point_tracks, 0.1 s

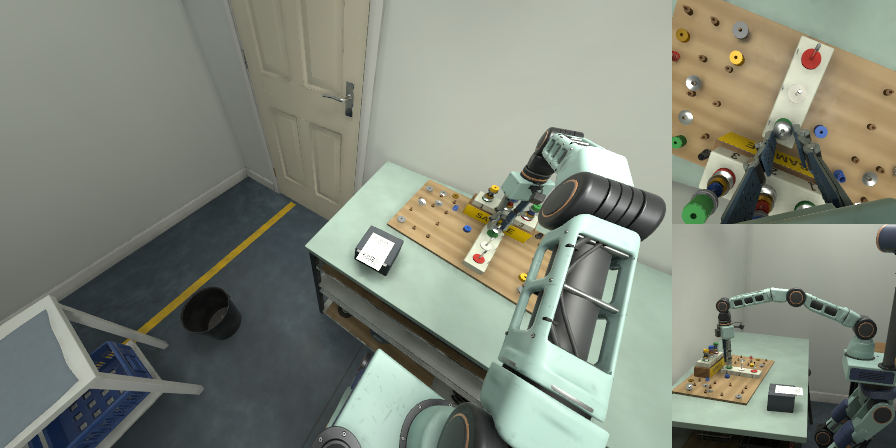R 548 -1 753, -2 71 70, -100 -7 4, 30. Base. Camera 672, 0 -62 -78
0: (518.9, 194.1, 0.669)
1: (505.6, 223.3, 0.752)
2: (490.1, 222.3, 0.754)
base: (0.000, 0.000, 0.000)

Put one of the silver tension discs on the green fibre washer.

0: (517.9, 195.3, 0.673)
1: (503.9, 224.2, 0.756)
2: (490.2, 223.3, 0.758)
